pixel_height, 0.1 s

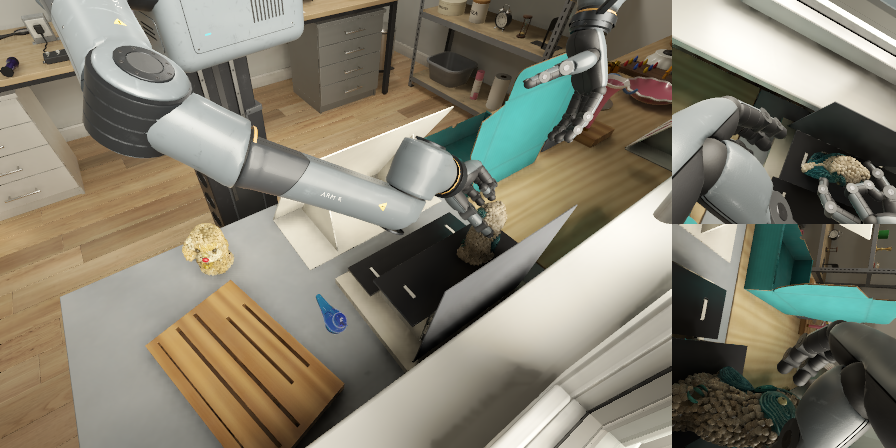R 266 448 442, 71 66 -24, 26 7 96, 74, tips 17 1 124, 28 92 125, 6 92 125, -13 40 67. L 370 310 557, -74 56 -38, -67 -67 32, 96, tips 17 13 122, 29 -106 123, 6 -107 125, -18 -107 121. Base. Camera 665, 0 73 68, 100 0 0

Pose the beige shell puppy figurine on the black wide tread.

R481207224500500500508t500494500i501506500m500506500r500500500 L548108354500500500499t500500500i500499500r500500500 B500500500
